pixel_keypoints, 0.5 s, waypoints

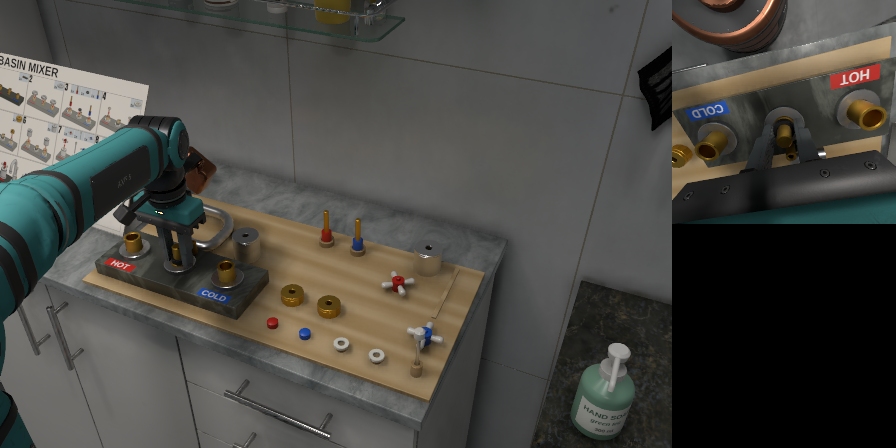R -278 55 1160, 1 81 58, -91 -24 35, 27. Base. Camera 779, -1 -81 -58

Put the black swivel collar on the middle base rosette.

R332461500357552498329539502 B500500500
